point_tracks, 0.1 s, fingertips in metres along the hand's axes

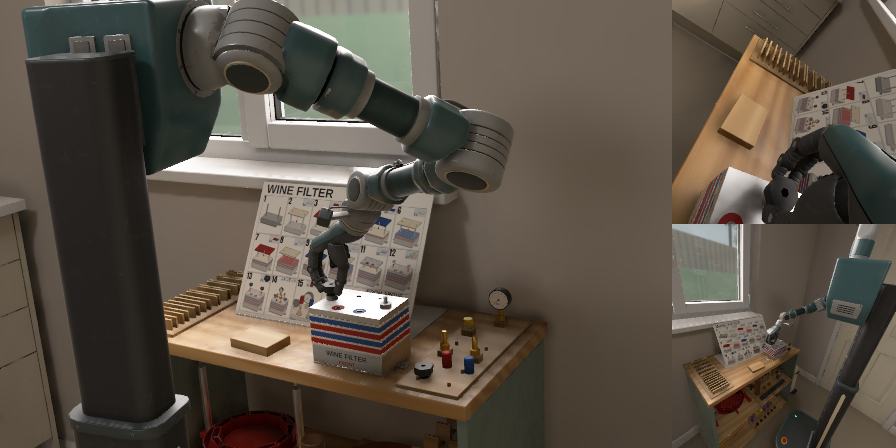R -8 117 1645, 7 96 27, -71 -15 69, 23, tips 17 29 124, 24 67 124, 5 68 124, -10 42 56, -22 42 51. Base. Camera 701, -7 -96 -27
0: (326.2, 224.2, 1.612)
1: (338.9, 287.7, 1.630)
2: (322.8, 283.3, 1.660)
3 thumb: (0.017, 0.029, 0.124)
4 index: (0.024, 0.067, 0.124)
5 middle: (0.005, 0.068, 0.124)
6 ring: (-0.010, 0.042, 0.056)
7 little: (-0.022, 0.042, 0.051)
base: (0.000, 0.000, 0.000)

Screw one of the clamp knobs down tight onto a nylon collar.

0: (326.2, 223.3, 1.613)
1: (334.8, 286.3, 1.635)
2: (326.7, 282.3, 1.659)
3 thumb: (0.020, 0.069, 0.103)
4 index: (0.021, 0.049, 0.118)
5 middle: (0.005, 0.050, 0.116)
6 ring: (-0.011, 0.042, 0.057)
